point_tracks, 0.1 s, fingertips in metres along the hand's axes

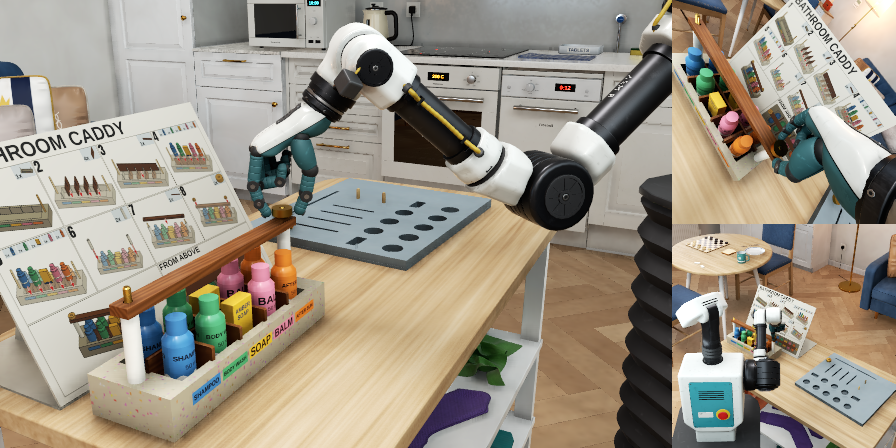R -72 -24 924, 1 95 30, -100 2 -3, 17, tips 13 24 124, 20 68 125, 7 45 69, -10 42 61, -21 41 56. Base. Camera 429, -1 -95 -32
0: (277.6, 115.1, 0.888)
1: (294.9, 204.8, 0.925)
2: (266.8, 205.4, 0.924)
3 thumb: (0.013, 0.024, 0.124)
4 index: (0.020, 0.068, 0.125)
5 middle: (0.007, 0.045, 0.069)
6 ring: (-0.010, 0.042, 0.061)
7 little: (-0.021, 0.041, 0.056)
base: (0.000, 0.000, 0.000)

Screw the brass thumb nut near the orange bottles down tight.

0: (277.5, 114.8, 0.888)
1: (291.1, 204.6, 0.925)
2: (270.3, 205.0, 0.924)
3 thumb: (-0.001, 0.032, 0.124)
4 index: (0.032, 0.061, 0.125)
